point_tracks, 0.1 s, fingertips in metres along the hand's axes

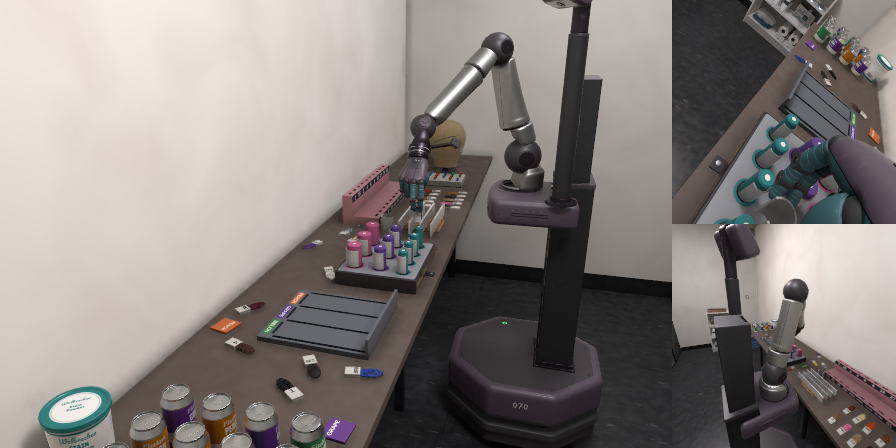R 240 -54 1576, 3 94 33, -34 32 -88, 24, tips 15 27 124, 24 66 126, 6 67 125, -10 43 56, -22 42 51. Base. Camera 642, -3 -94 -33
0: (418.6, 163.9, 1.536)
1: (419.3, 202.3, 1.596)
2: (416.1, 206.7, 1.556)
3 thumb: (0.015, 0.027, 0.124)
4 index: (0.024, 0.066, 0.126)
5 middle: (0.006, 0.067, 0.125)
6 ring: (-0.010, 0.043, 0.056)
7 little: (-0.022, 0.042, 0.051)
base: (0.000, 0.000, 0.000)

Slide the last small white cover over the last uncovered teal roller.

0: (419.2, 165.1, 1.538)
1: (419.4, 204.1, 1.591)
2: (417.4, 207.1, 1.564)
3 thumb: (0.017, 0.048, 0.117)
4 index: (0.022, 0.054, 0.123)
5 middle: (0.006, 0.057, 0.121)
6 ring: (-0.010, 0.044, 0.055)
7 little: (-0.021, 0.041, 0.051)
